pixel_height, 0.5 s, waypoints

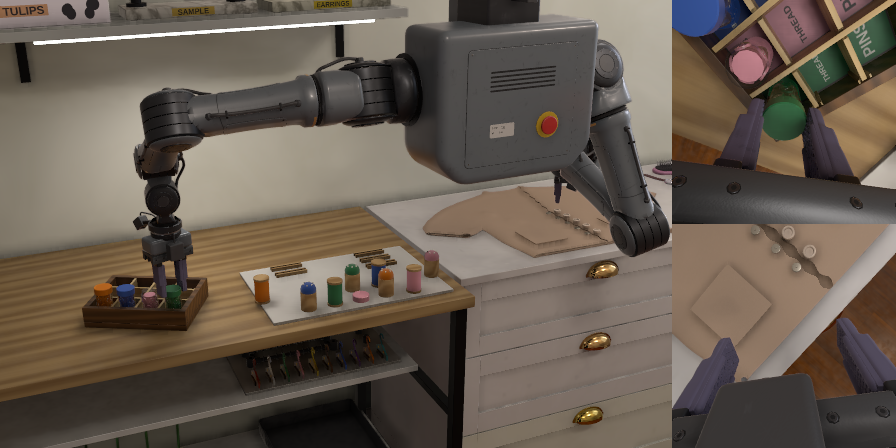R 604 663 1952, 15 88 45, 95 0 -30, 94. L -373 725 1594, 0 100 0, 79 0 62, 37. Camera 812, -1 35 94, 100 2 0

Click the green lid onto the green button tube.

R578197149500500500500 L171287086500500500515
